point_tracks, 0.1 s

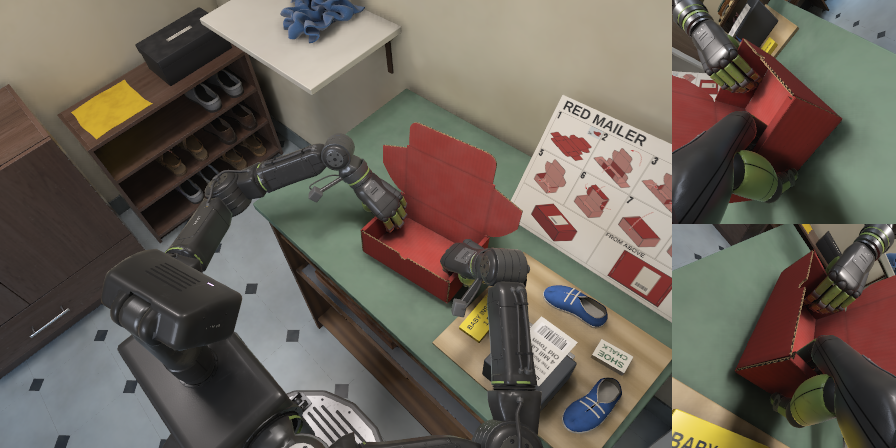R 273 119 1108, 31 45 84, -66 -53 53, 6, tips 16 37 123, 21 57 124, 4 60 125, -13 61 122, -28 63 110. L 121 0 1229, 30 46 83, -65 -54 53, 5, tips 16 -37 124, 20 -58 125, 4 -58 124, -12 -56 121, -27 -56 109. Base. Camera 1025, -17 -59 -79
0: (455.0, 255.9, 1.008)
1: (466.4, 281.8, 1.101)
2: (456.8, 274.5, 1.116)
3: (0.016, 0.037, 0.123)
4: (0.021, 0.057, 0.124)
5: (0.004, 0.060, 0.125)
6: (-0.013, 0.061, 0.122)
7: (-0.028, 0.063, 0.110)
10: (373.6, 197.4, 1.129)
11: (381.8, 220.0, 1.236)
12: (389.3, 225.7, 1.223)
13: (0.016, -0.037, 0.124)
14: (0.020, -0.058, 0.125)
15: (0.004, -0.058, 0.124)
16: (-0.012, -0.056, 0.121)
17: (-0.027, -0.056, 0.109)
base: (0.000, 0.000, 0.000)

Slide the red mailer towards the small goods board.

0: (455.7, 255.6, 1.009)
1: (465.7, 280.8, 1.104)
2: (458.5, 275.2, 1.115)
3: (0.016, 0.046, 0.120)
4: (0.021, 0.054, 0.123)
5: (0.004, 0.058, 0.124)
6: (-0.013, 0.059, 0.121)
7: (-0.028, 0.061, 0.109)
10: (374.4, 197.4, 1.130)
11: (383.3, 220.6, 1.236)
12: (389.2, 225.1, 1.225)
13: (0.016, -0.046, 0.121)
14: (0.020, -0.050, 0.122)
15: (0.004, -0.057, 0.124)
16: (-0.012, -0.055, 0.121)
